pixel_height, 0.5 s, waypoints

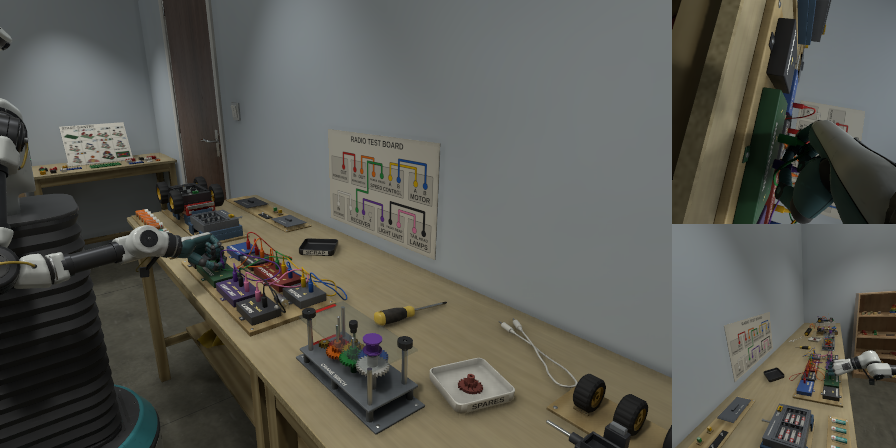R -322 486 1151, 84 54 -8, 14 -7 99, 0, tips 16 39 106, 18 59 110, 7 46 62, -10 43 56, -22 41 51. Base. Camera 533, -1 31 95, 100 3 0

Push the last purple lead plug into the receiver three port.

R223268041499499499500t505522482i506472479m500500500r500500500l500500500 B501500500
